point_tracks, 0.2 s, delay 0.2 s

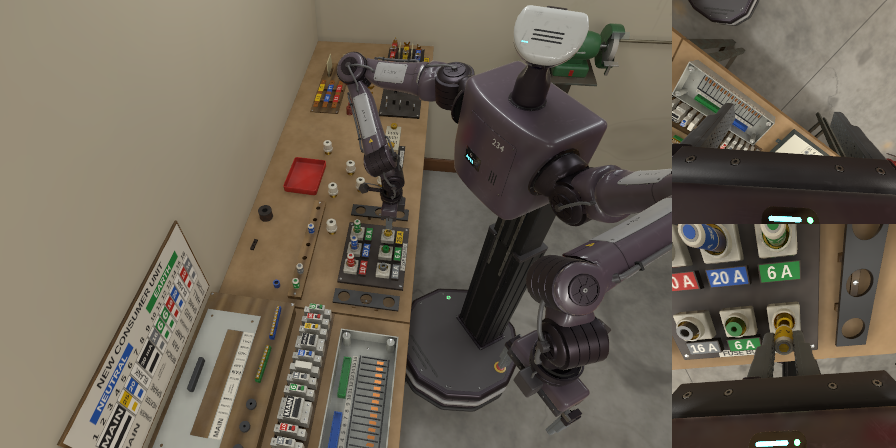R 176 -5 1484, 5 63 77, 18 -77 62, 20. L 323 284 755, 5 63 77, 43 69 -59, 110. Base. Camera 1249, -5 -63 -77
0: (389.9, 196.8, 1.391)
1: (387.7, 226.2, 1.472)
2: (389.1, 216.9, 1.496)
10: (550.4, 364.5, 0.662)
11: (555.4, 429.4, 0.717)
12: (502.5, 358.8, 0.793)
base: (0.000, 0.000, 0.000)

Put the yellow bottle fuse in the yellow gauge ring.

0: (389.6, 196.9, 1.393)
1: (387.6, 225.1, 1.476)
2: (388.6, 218.2, 1.495)
10: (550.5, 364.0, 0.663)
11: (555.5, 429.0, 0.717)
12: (502.6, 358.5, 0.794)
